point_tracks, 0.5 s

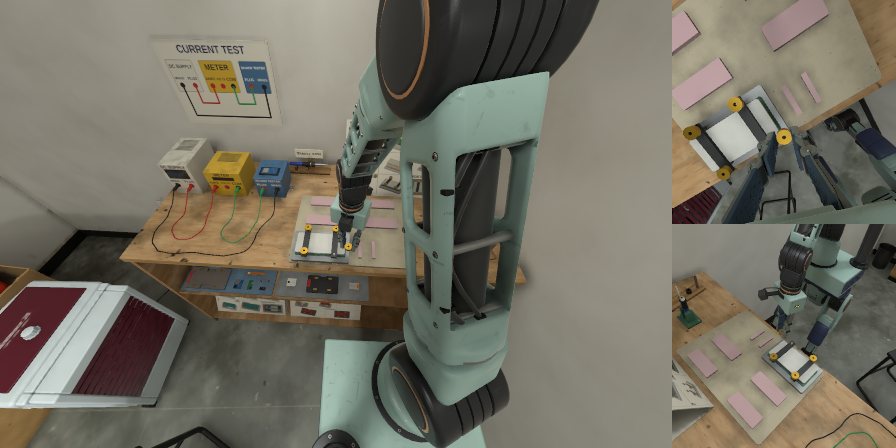R 40 62 710, 1 62 78, 94 27 -22, 24. Base. Camera 692, 0 -63 -78
0: (349.3, 218.3, 0.616)
1: (341.2, 240.6, 0.715)
2: (354.4, 244.5, 0.705)
base: (0.000, 0.000, 0.000)

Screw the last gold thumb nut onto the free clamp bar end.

0: (332.9, 222.4, 0.616)
1: (327.8, 245.2, 0.712)
2: (338.6, 246.9, 0.708)
